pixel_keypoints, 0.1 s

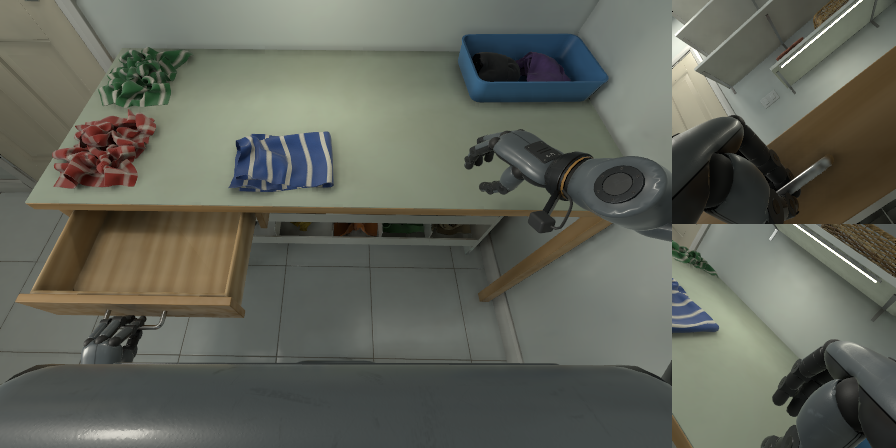R 261 -91 550, -14 18 97, -36 -92 12, 29, tips 17 24 123, 26 70 125, 6 70 125, -15 69 121. L -416 210 638, 1 -43 90, 1 90 43, 0, tips 16 -40 123, 24 -52 125, 6 -49 123, -13 -53 120. Base. Head 0 60. Camera 1371, 0 -50 -87

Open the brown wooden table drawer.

R693381500649444500637403501t500499500i500500500m500500500r500500500 L260728493303659496300645492t505475488i498519492m500504498r500501499 B500500500
